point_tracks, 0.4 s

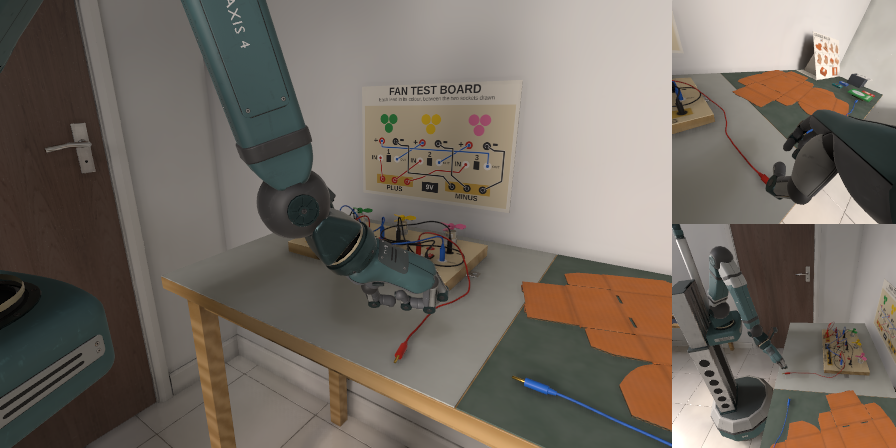R 93 116 559, 11 71 70, 98 2 -19, 11, tips 17 28 106, 18 65 107, 6 43 75. Base. Camera 364, -3 -95 -31
0: (403.6, 249.4, 0.475)
1: (391.9, 306.7, 0.562)
2: (414.8, 308.2, 0.556)
3: (0.017, 0.028, 0.106)
4: (0.018, 0.065, 0.107)
5: (0.006, 0.043, 0.075)
base: (0.000, 0.000, 0.000)

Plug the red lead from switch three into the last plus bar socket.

0: (402.0, 291.3, 0.484)
1: (391.5, 341.0, 0.571)
2: (413.9, 343.0, 0.565)
3: (0.018, 0.028, 0.106)
